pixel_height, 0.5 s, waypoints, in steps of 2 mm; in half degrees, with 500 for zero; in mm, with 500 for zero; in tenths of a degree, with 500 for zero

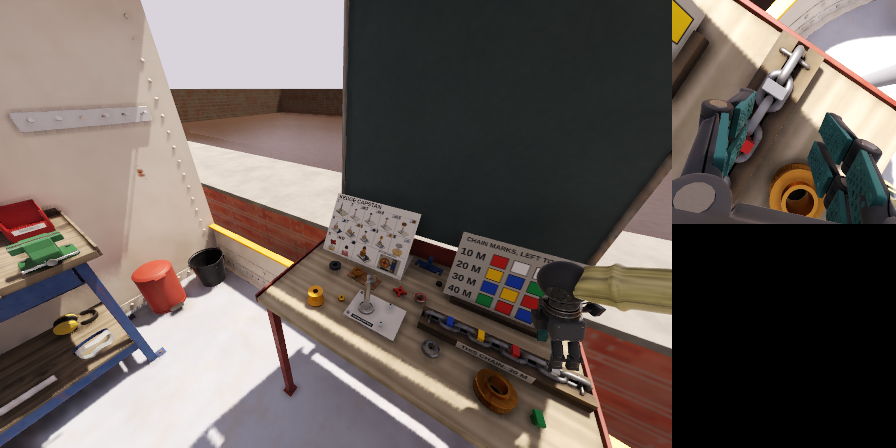R 559 567 322, 33 94 -9, -29 1 -96, 62. Base. Camera 1545, 0 52 86, 100 0 0

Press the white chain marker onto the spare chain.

R533341504500477500528 B500500500
